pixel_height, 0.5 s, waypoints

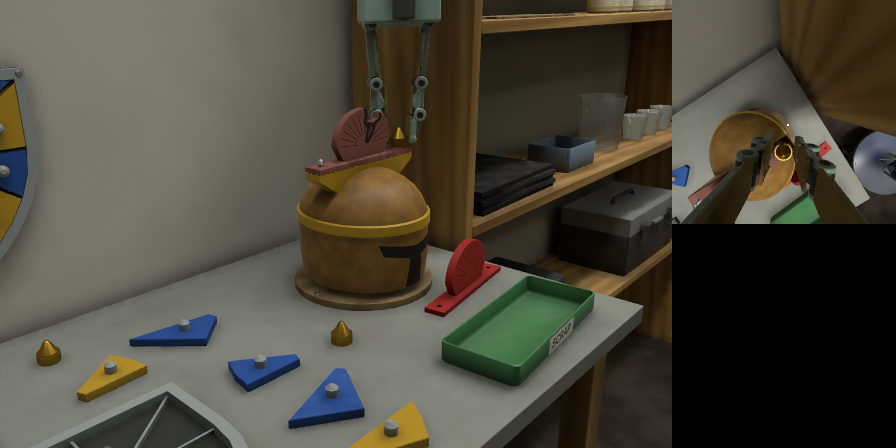R 95 181 1036, 0 100 0, 100 0 8, 33. Camera 420, -1 32 95, 100 3 0

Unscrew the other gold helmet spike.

R401126239499594500500
